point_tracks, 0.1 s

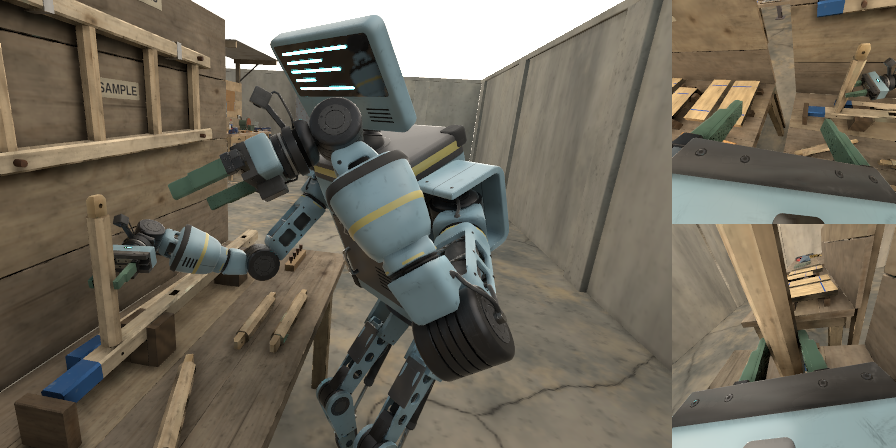R -486 123 800, 2 43 -90, -100 -5 -5, 40. L -186 -39 521, -91 42 2, 5 7 100, 110. Base. Camera 620, 6 -96 -27
0: (131.4, 252.7, 0.908)
1: (119.7, 281.6, 0.801)
2: (90.6, 280.4, 0.798)
10: (278.6, 157.8, 0.519)
11: (216.7, 200.6, 0.586)
12: (177.9, 187.0, 0.456)
base: (0.000, 0.000, 0.000)

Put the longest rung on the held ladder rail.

0: (131.6, 254.3, 0.909)
1: (110.3, 282.9, 0.801)
2: (100.5, 282.5, 0.800)
10: (278.7, 157.8, 0.519)
11: (216.8, 200.5, 0.586)
12: (178.0, 186.9, 0.456)
